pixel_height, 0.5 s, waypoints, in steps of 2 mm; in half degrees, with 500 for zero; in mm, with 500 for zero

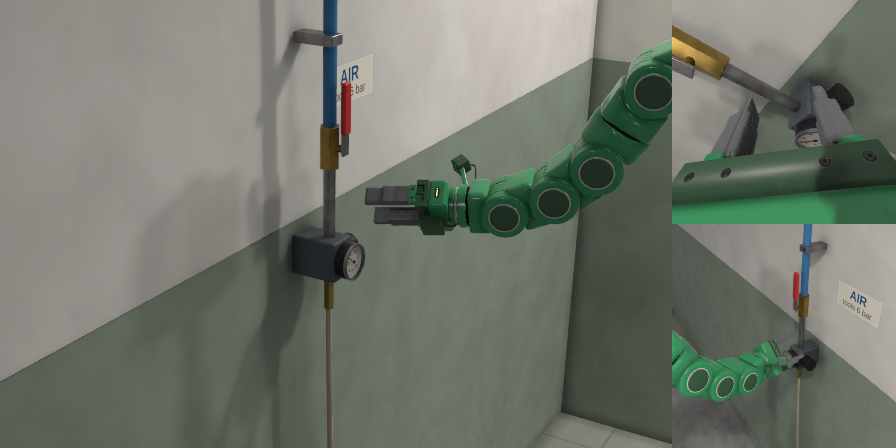R 72 637 1731, -96 10 25, 24 72 65, 60. Camera 1769, 0 36 93, 100 -1 0

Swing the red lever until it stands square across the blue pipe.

R362120643551508457500
